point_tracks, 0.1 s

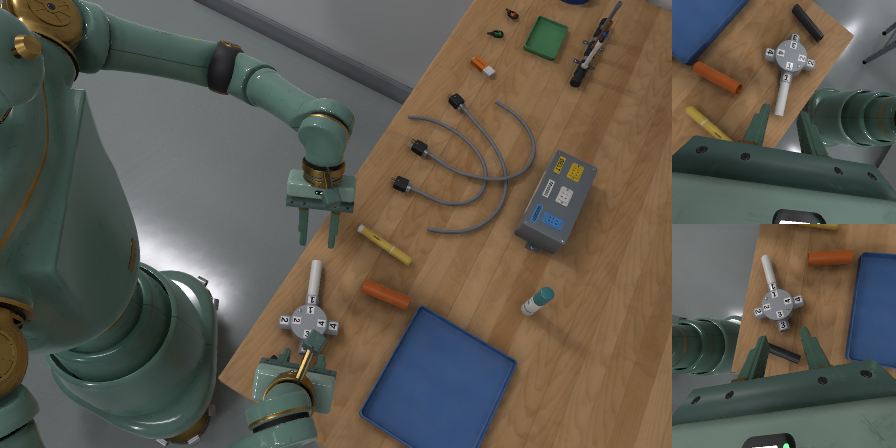R -52 216 874, 7 -13 99, 98 17 -4, 44. L -32 26 965, -9 83 55, -99 -11 0, 38. Camera 990, 6 -44 -90
0: (291.3, 391.8, 0.755)
1: (282.6, 355.2, 0.875)
2: (322.2, 362.7, 0.872)
10: (321.6, 177.5, 0.900)
11: (299.9, 235.8, 0.965)
12: (333.1, 239.3, 0.965)

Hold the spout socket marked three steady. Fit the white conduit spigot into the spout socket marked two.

0: (297.7, 387.0, 0.794)
1: (283.8, 357.6, 0.913)
2: (322.0, 362.6, 0.914)
10: (322.7, 200.7, 0.918)
11: (301.8, 252.9, 0.991)
12: (334.0, 256.4, 0.991)
